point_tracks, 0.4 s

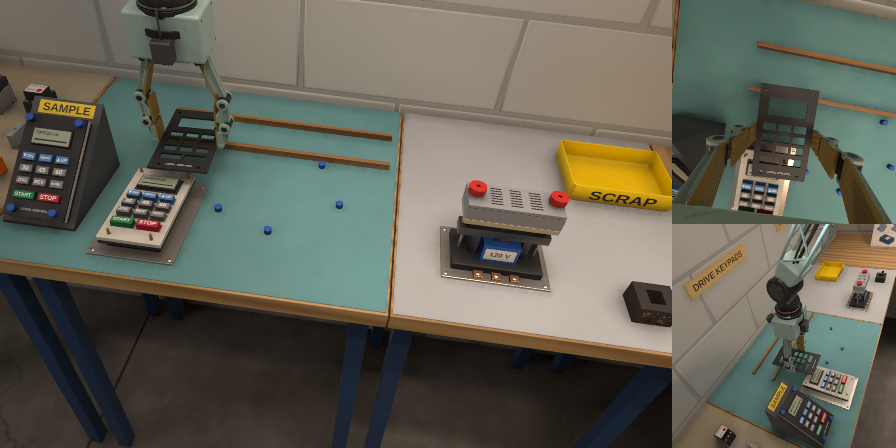R -269 -168 982, -6 70 72, 100 10 -2, 104. Camera 669, 6 -71 -70
0: (178.4, 72.6, 0.896)
1: (154.9, 128.0, 0.983)
2: (222.1, 134.4, 0.981)

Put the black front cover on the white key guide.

0: (144.5, 103.0, 0.827)
1: (123.5, 160.1, 0.913)
2: (191.7, 168.7, 0.908)
